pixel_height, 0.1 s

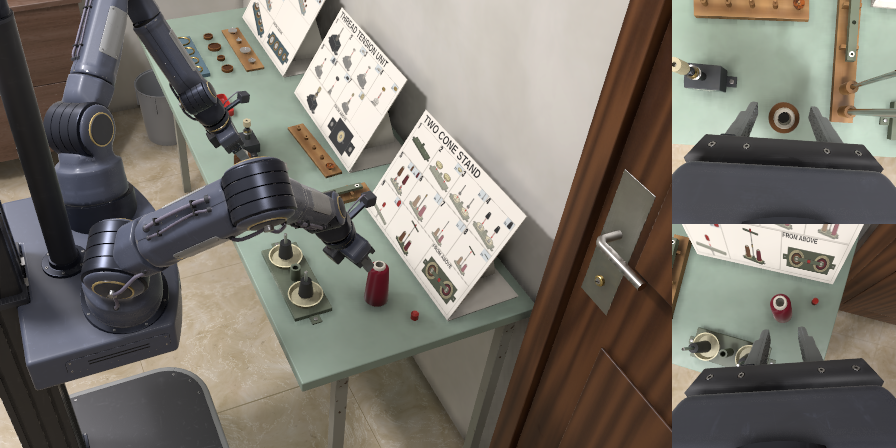R 89 1120 1121, 36 87 34, 68 0 -73, 40. L -193 1196 1566, 43 88 18, 39 0 -92, 74. Base. Camera 1302, 2 67 74, 100 -4 0

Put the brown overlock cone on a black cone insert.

R359258182 L244160086500500500493 B500500500
